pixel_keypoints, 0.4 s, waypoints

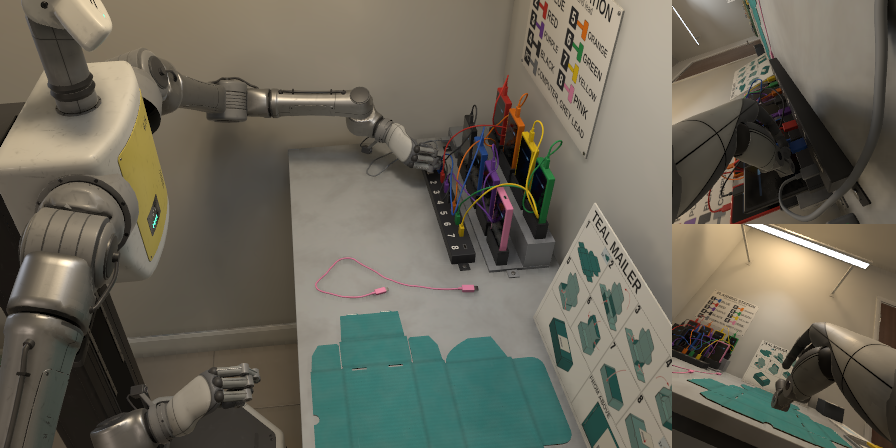R -140 277 1110, 83 6 55, 43 -70 -57, 9, tips 17 33 122, 18 68 124, 7 47 81, -11 44 71. L 266 -163 1652, 95 16 26, -11 -61 78, 0, tips 19 -45 121, 20 -60 123, 7 -47 76, -11 -44 68. Base. Camera 1025, -4 -76 -65

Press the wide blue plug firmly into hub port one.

R352747500415746500421732500t500500500i500500500m500500500r500500500 L559394503t500497499i500505498m500500496r500499495 B500500500
